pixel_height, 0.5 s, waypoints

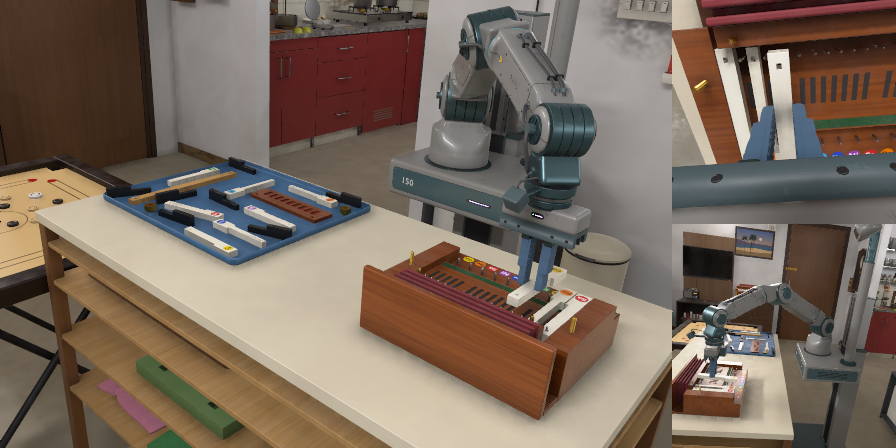R 308 424 816, 0 100 0, -73 0 68, 16. Base. Camera 551, 2 39 92, 100 -4 0

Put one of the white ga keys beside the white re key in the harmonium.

R531280122500500500484 B500500500
